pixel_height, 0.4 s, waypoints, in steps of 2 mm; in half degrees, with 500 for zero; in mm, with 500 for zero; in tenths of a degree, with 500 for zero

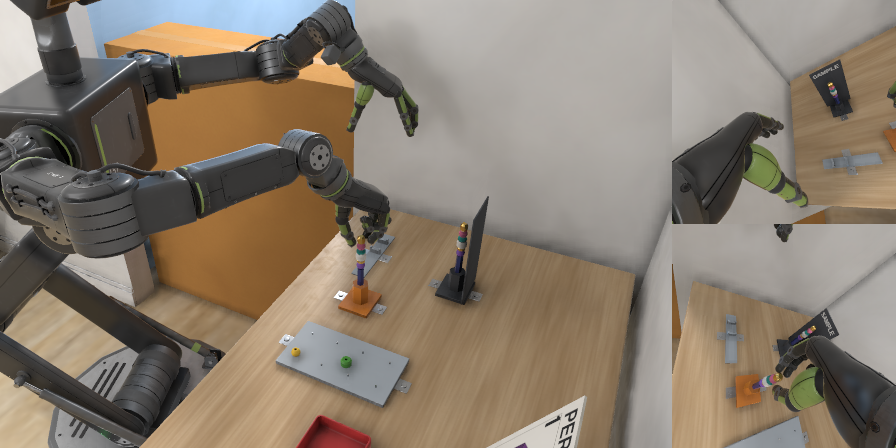R 38 576 820, 0 100 0, 89 0 45, 18, tips 15 30 124, 24 63 125, 6 63 125, -10 41 66, -21 39 60. L 84 469 1042, 0 100 0, -99 0 14, 96, tips 15 12 123, 21 -106 124, 4 -106 125, -13 -107 122, -28 -104 102. Base. Camera 1515, -1 56 83, 100 1 0

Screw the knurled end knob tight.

R360236469500492500501t500500500i500501500m500500500r500500500l500500499 L380127523500500500500 B500500500
